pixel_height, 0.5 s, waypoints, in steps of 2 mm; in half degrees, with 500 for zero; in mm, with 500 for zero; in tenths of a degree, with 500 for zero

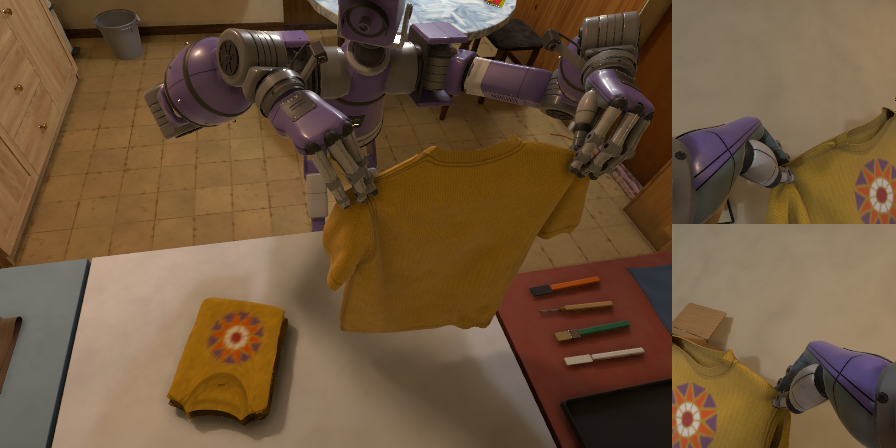R 51 355 334, 54 73 -42, 25 -61 -75, 0, tips 17 39 125, 23 51 126, 7 49 126, -12 47 122. L 342 352 391, -34 73 -59, -3 62 79, 0, tips 17 -40 125, 22 -53 126, 6 -48 126, -12 -47 122. Base. Camera 1695, 4 79 62, 100 -5 0

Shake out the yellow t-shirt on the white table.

R363200670t502535483i495479490m498489494r500500500 L586174671t503465482i497521490m500511494 B500500500
